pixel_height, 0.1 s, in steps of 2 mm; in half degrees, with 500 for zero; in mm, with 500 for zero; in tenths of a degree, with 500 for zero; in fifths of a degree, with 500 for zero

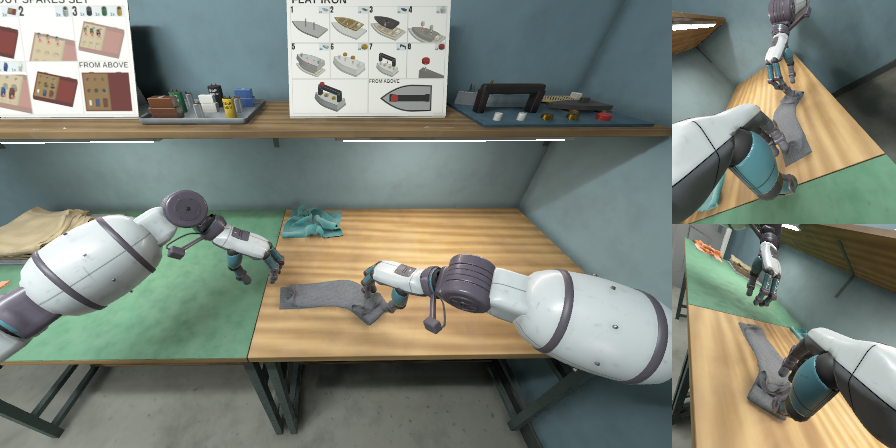R 110 552 408, -17 97 18, -69 -25 68, 34, tips 21 31 153, 30 85 155, 6 86 155. L -207 524 456, 3 100 1, -99 3 -15, 44, tips 21 -26 153, 30 -91 155, 6 -90 155. Base. Head 0 37. Camera 1403, 0 60 80, 100 0 0

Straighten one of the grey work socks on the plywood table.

R379302419506500507500t500500500i500500500m500499499 L258276439500500500501t500500500i500500500m500500500 B500500500
